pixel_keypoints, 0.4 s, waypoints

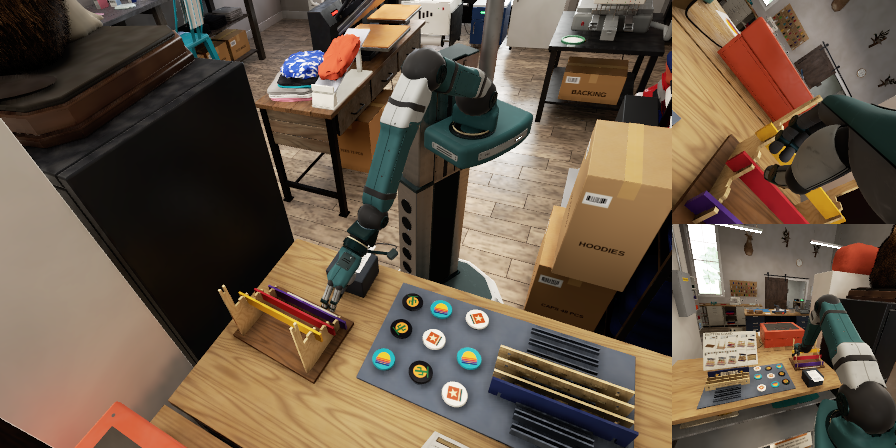R -7 197 1000, -26 83 49, -50 32 -81, 13, tips 15 33 124, 24 61 126, 7 61 126. Base. Camera 1845, -13 -72 -68

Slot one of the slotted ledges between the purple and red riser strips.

R563561471556625451552632455t500500500i500500500m500499500
